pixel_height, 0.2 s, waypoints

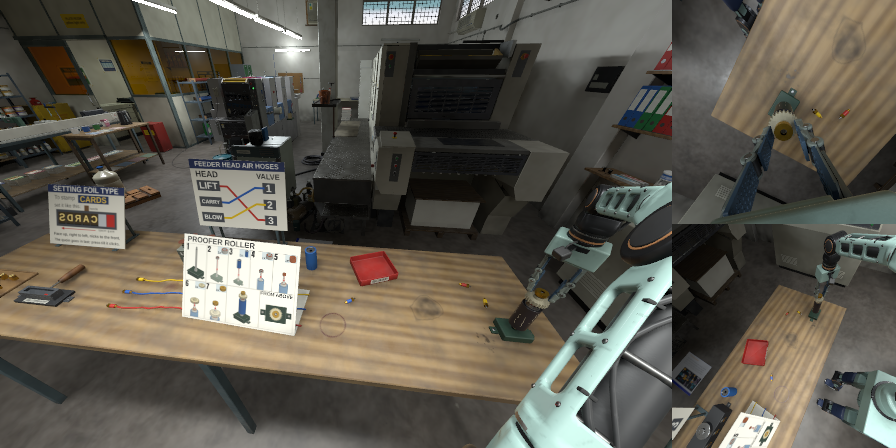R 592 511 422, 0 100 0, -64 0 77, 38. Base. Camera 730, 0 56 83, 100 0 0

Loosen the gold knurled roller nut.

R544289219500554500500 B500500500
